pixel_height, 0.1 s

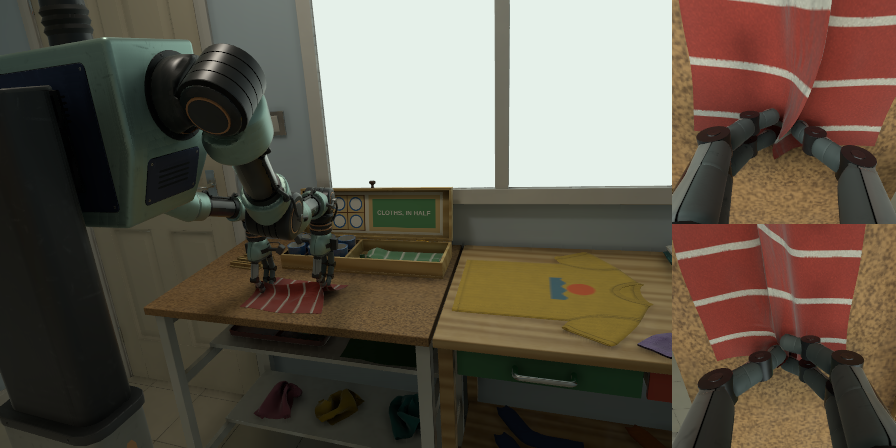R -91 548 1212, -6 100 5, 38 -2 92, 0, tips 0 -7 143, 12 4 144, -12 3 145. L -273 580 1292, 0 100 0, -38 0 -93, 12, tips 0 15 145, 12 -13 147, -12 -15 147. Base. Camera 599, -3 30 95, 99 10 0

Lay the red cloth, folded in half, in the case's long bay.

R323280051t500518490i500487494m500485492 L264284019500500500491t500495500i500506500m500505500 B500500500
